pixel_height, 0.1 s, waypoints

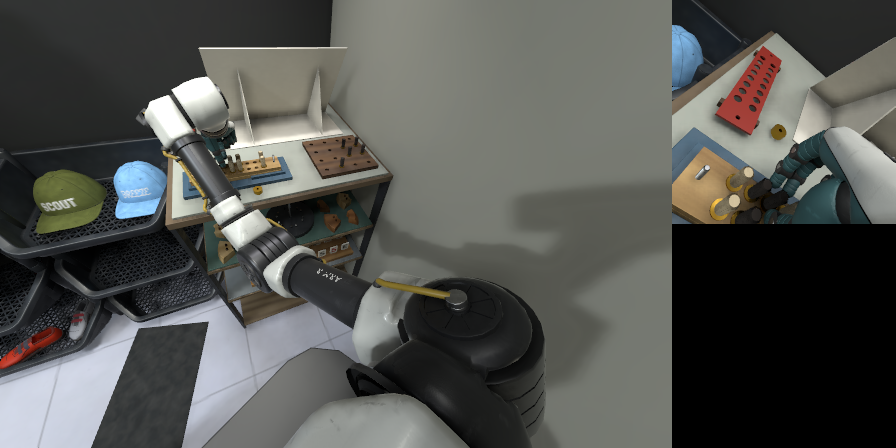R -280 385 534, 0 100 6, -40 -5 92, 18, tips 15 30 125, 24 63 125, 6 63 125, -10 40 63, -22 40 56. Base. Head -46 45. Camera 456, 7 76 64, 100 -9 0

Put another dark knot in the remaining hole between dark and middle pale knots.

R218151091500500500499t500499500i500500500m500500500r500500502l500500501 B500500500 E505500
